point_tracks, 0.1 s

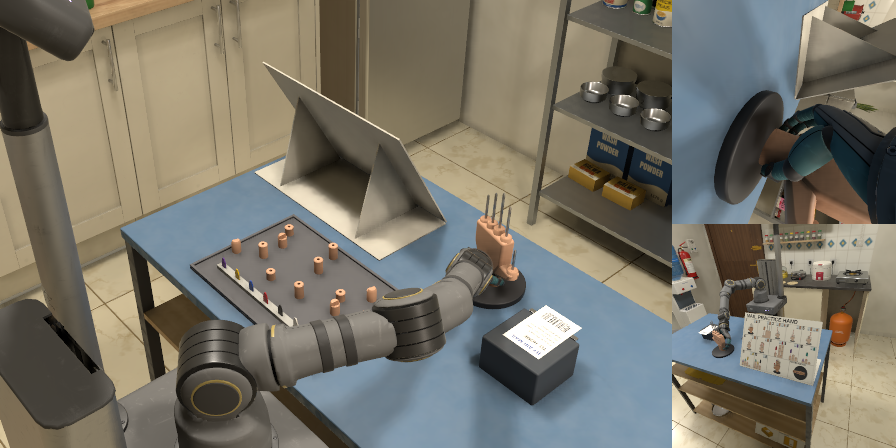R 291 92 1686, 68 29 68, -48 -52 70, 49, tips 12 9 104, 19 71 105, 4 70 105. Base. Camera 1111, 0 -80 -59
0: (451.0, 254.8, 1.605)
1: (499.2, 281.9, 1.662)
2: (477.4, 261.5, 1.710)
3: (0.012, 0.009, 0.104)
4: (0.019, 0.071, 0.105)
5: (0.004, 0.070, 0.105)
base: (0.000, 0.000, 0.000)

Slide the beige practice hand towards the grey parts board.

0: (438.6, 263.9, 1.585)
1: (485.3, 289.1, 1.647)
2: (468.2, 272.9, 1.685)
3: (0.014, 0.033, 0.100)
4: (0.019, 0.060, 0.105)
5: (0.005, 0.053, 0.101)
